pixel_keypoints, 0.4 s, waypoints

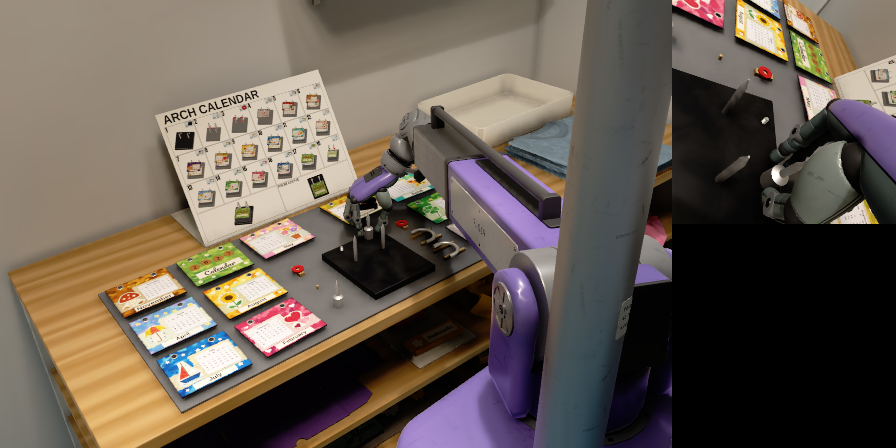R 69 8 1421, 7 86 51, -99 11 -5, 23, tips 15 29 122, 24 67 123, 6 66 123, -8 31 78, -18 32 70. Base. Camera 785, -6 -86 -51

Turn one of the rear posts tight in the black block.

R529427500540503500524506500t500505500i500493499m500496500r500500499l501500500 B500500500
